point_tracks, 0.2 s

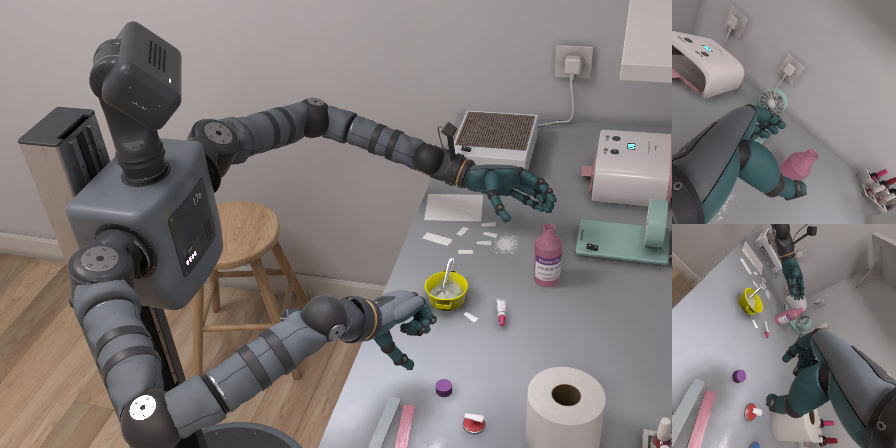R 123 185 1243, 54 68 50, 43 -73 54, 34, tips 15 13 125, 15 80 125, 7 44 74, -10 40 66, -21 39 59. L 359 -31 1511, 40 72 -56, -92 32 -24, 82, tips 15 2 124, 21 -96 125, 4 -95 125, -12 -96 122, -28 -96 106. Camera 1041, -11 -80 -60
0: (374.9, 293.1, 1.183)
1: (408.0, 357.1, 1.229)
2: (421.2, 328.9, 1.258)
3: (0.015, 0.013, 0.125)
4: (0.015, 0.080, 0.125)
5: (0.007, 0.044, 0.074)
6: (-0.010, 0.040, 0.066)
7: (-0.021, 0.039, 0.059)
10: (494.0, 163.0, 1.579)
11: (503.1, 215.3, 1.499)
12: (550.0, 198.0, 1.524)
13: (0.015, 0.002, 0.124)
14: (0.021, -0.096, 0.125)
15: (0.004, -0.095, 0.125)
16: (-0.012, -0.096, 0.122)
17: (-0.028, -0.096, 0.106)

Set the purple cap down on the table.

0: (365.5, 290.9, 1.175)
1: (403.6, 353.9, 1.218)
2: (416.5, 324.9, 1.246)
10: (491.3, 152.2, 1.575)
11: (499.9, 206.1, 1.501)
12: (546.5, 189.5, 1.527)
17: (-0.027, -0.096, 0.106)
